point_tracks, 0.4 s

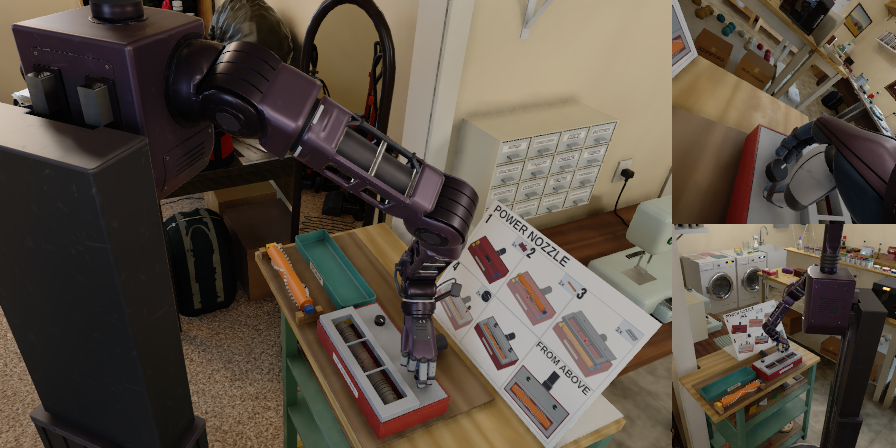R 162 282 996, -4 83 56, 2 56 -83, 32, tips 12 17 104, 20 62 106, 6 62 105, -9 34 50, -18 34 46. Base. Camera 854, 4 -83 -56
0: (428.9, 325.6, 0.929)
1: (418.0, 360.1, 1.018)
2: (422.2, 382.0, 0.975)
3: (0.012, 0.017, 0.104)
4: (0.020, 0.062, 0.106)
5: (0.006, 0.062, 0.105)
6: (-0.009, 0.034, 0.050)
7: (-0.018, 0.034, 0.046)
base: (0.000, 0.000, 0.000)

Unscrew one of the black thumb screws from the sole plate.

0: (429.3, 325.9, 0.929)
1: (429.6, 365.1, 1.009)
2: (410.2, 377.4, 0.982)
4: (0.020, 0.061, 0.106)
5: (0.006, 0.061, 0.105)
6: (-0.009, 0.034, 0.056)
7: (-0.018, 0.033, 0.049)
